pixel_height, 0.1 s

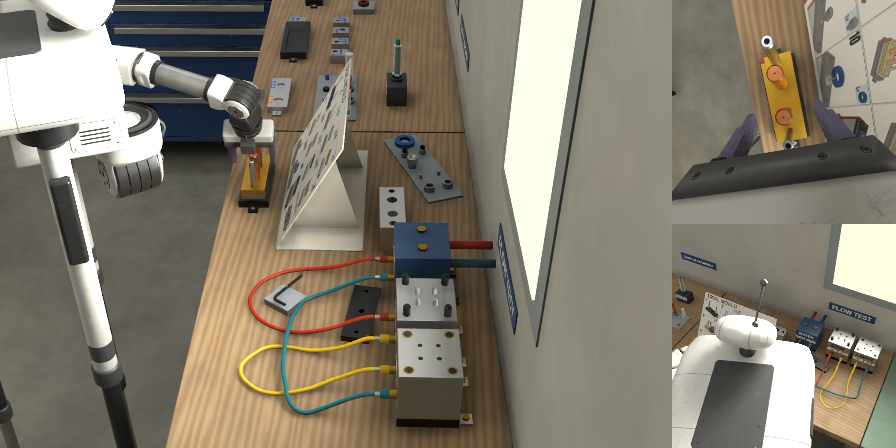R -207 1123 1793, 2 91 42, 100 0 -3, 78. Base. Camera 1230, -1 59 81, 100 1 0

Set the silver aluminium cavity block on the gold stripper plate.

R253148130500500500500 B500500500
